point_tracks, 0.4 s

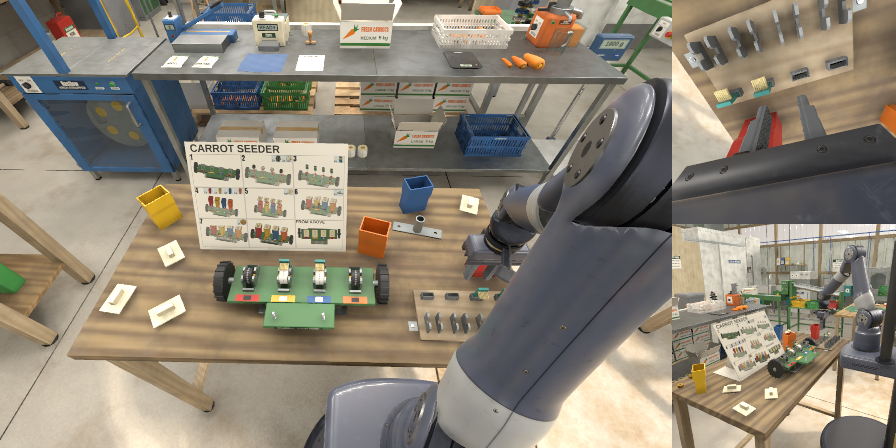R 324 114 690, -1 63 77, -100 -2 1, 35. Base. Camera 716, 0 -65 -76
0: (498.8, 242.1, 0.597)
1: (488.5, 273.1, 0.690)
2: (464.5, 272.6, 0.690)
base: (0.000, 0.000, 0.000)

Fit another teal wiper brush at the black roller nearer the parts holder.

0: (538.8, 250.9, 0.604)
1: (523.1, 280.0, 0.697)
2: (499.4, 279.6, 0.697)
